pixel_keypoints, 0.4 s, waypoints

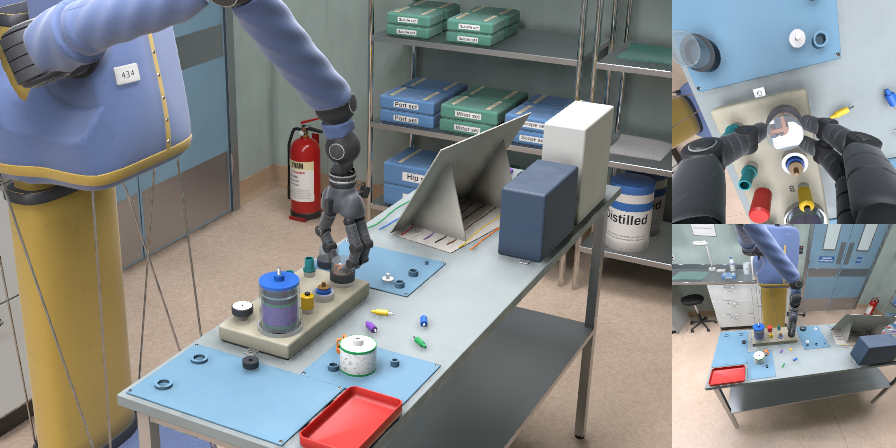R 14 77 2409, 0 93 38, 69 28 -67, 38, tips 0 -31 176, 15 29 177, -15 30 178. Base. Camera 1052, 0 -92 -38

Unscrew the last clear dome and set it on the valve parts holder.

R505450494499520492512528496t500521493i500484495m500484496 B500500500
